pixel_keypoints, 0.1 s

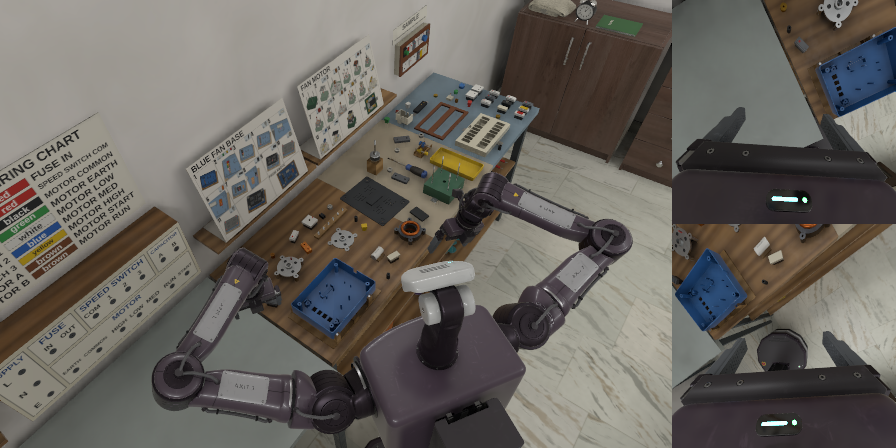R 338 64 1455, -23 57 79, 91 -16 37, 110. L -219 233 1347, -1 50 87, 94 -30 18, 110. Base. Camera 1440, -6 -65 -76

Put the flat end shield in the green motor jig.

R626495499592536505629521499 L415599500
